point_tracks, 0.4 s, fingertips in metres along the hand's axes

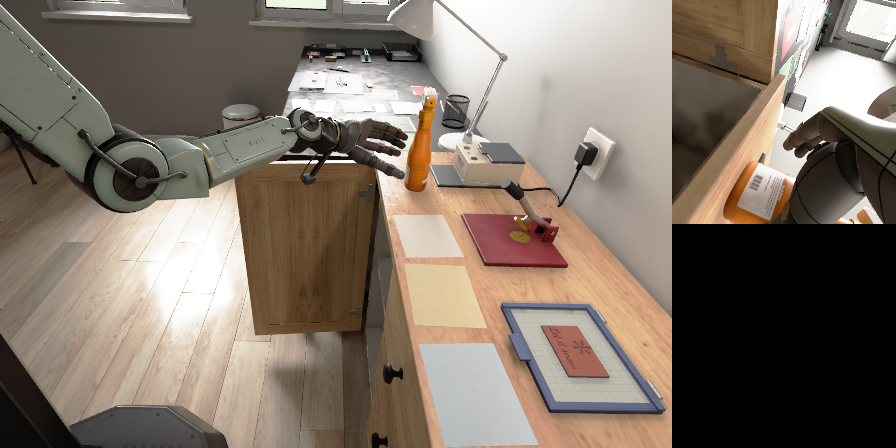R 141 -147 902, 91 39 16, 10 -57 82, 112, tips 20 -9 148, 27 121 150, 5 122 150, -16 123 145. Camera 1251, 3 -82 -57
0: (349.1, 137.7, 0.883)
1: (396.6, 172.6, 0.849)
2: (394.9, 147.9, 0.956)
3 thumb: (0.020, -0.009, 0.148)
4 index: (0.027, 0.121, 0.150)
5 middle: (0.005, 0.122, 0.150)
6 ring: (-0.016, 0.123, 0.145)

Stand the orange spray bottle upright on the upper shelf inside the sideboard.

0: (365.7, 140.4, 0.882)
1: (413.7, 174.1, 0.853)
2: (410.3, 151.6, 0.950)
3 thumb: (0.020, -0.003, 0.149)
4 index: (0.027, 0.114, 0.150)
5 middle: (0.005, 0.114, 0.150)
6 ring: (-0.016, 0.115, 0.145)
